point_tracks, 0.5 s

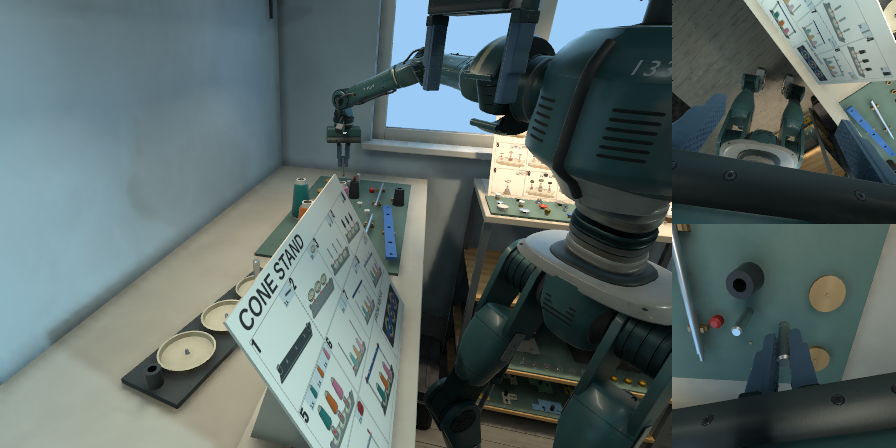R 24 -208 1307, -1 90 43, -100 2 -6, 12. L 148 -160 443, -3 91 42, -43 -39 81, 110. Base. Camera 1295, 3 -91 -42
0: (342.7, 126.1, 1.255)
1: (346.7, 161.8, 1.308)
2: (337.4, 161.8, 1.306)
10: (484.2, -40.4, 0.392)
11: (428.5, 79.2, 0.496)
12: (509.1, 90.7, 0.390)
base: (0.000, 0.000, 0.000)

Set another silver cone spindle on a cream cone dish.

0: (311.3, 130.7, 1.185)
1: (314.6, 168.0, 1.240)
2: (308.6, 168.4, 1.235)
10: (484.2, -40.5, 0.392)
11: (428.5, 79.2, 0.495)
12: (509.1, 90.7, 0.390)
